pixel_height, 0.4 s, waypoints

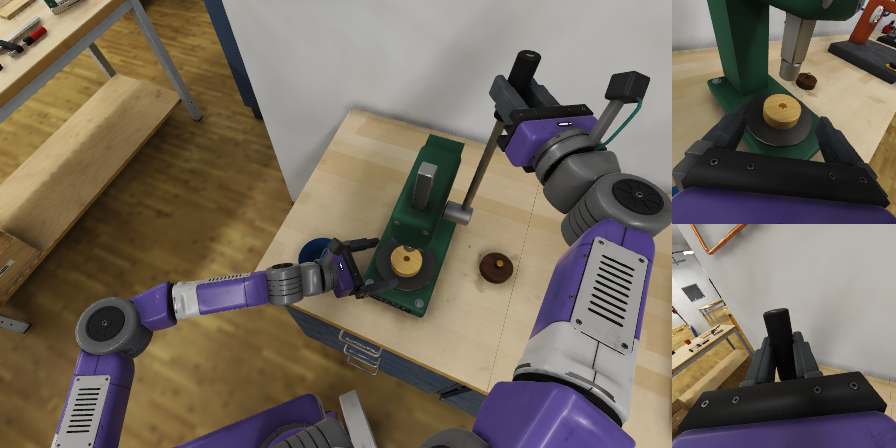R 210 357 394, -17 11 98, 98 13 16, 28. L 41 745 305, 87 37 32, 34 0 -94, 94. Camera 855, -7 88 48, 100 8 0

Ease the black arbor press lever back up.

R512084493492509502473 L380262110
